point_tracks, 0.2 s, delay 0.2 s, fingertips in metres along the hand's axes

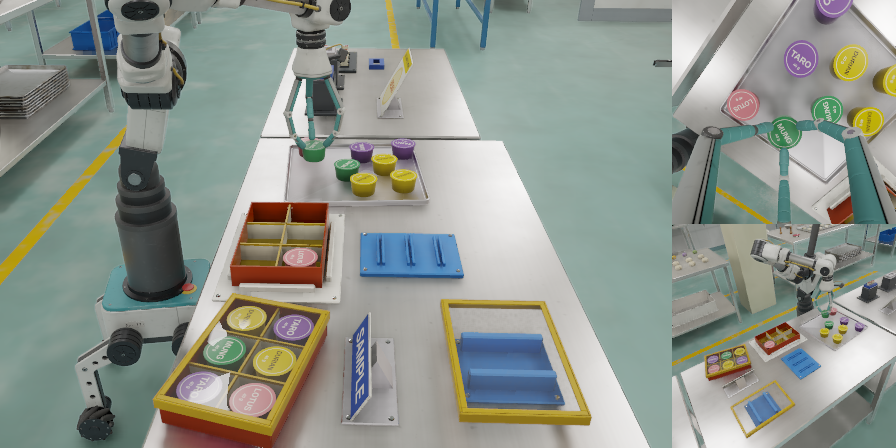R -48 -180 1364, 1 87 50, 16 49 -86, 41, tips 0 -25 199, 24 14 199, -25 14 199. Base. Camera 598, -1 -87 -50
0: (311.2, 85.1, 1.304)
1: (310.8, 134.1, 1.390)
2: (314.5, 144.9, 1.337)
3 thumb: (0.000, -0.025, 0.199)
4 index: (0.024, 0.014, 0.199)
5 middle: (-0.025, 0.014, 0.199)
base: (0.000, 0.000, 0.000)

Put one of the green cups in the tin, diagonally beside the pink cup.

0: (301.2, 77.0, 1.222)
1: (300.8, 131.0, 1.301)
2: (305.4, 139.5, 1.262)
3 thumb: (0.000, -0.015, 0.196)
4 index: (0.009, 0.005, 0.195)
5 middle: (-0.010, 0.006, 0.195)
